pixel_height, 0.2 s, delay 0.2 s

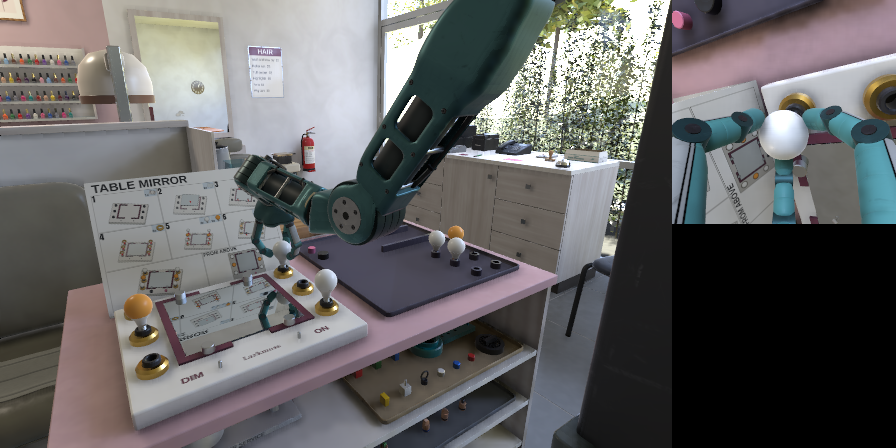R -135 330 845, 1 95 30, -23 29 -93, 40, tips 0 -29 152, 24 14 152, -24 14 152. Base. Camera 427, -1 30 95, 100 2 0

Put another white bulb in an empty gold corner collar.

R280244109499501499521t500487500i511507500m489506500 B500500500
